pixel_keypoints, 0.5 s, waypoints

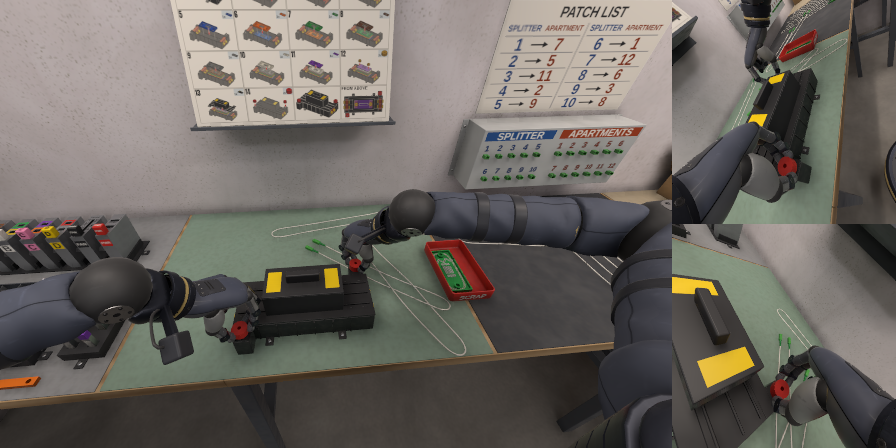R 46 88 607, 0 78 62, -59 -50 63, 19, tips 15 31 124, 24 66 126, 6 65 125, -9 40 60, -21 40 54. L -172 186 485, 0 78 62, -68 46 -58, 19, tips 16 -30 124, 24 -63 126, 6 -65 125, -9 -40 59, -21 -40 53. Base. Head -20 39. Camera 518, 0 -78 -62

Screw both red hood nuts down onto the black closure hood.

R522493500518563505521551496t502515495i499491498m500493497r500501497l500501498 L385589499396653525409654476t499485495i498510497m500509497r499498497l500499499 B500500500
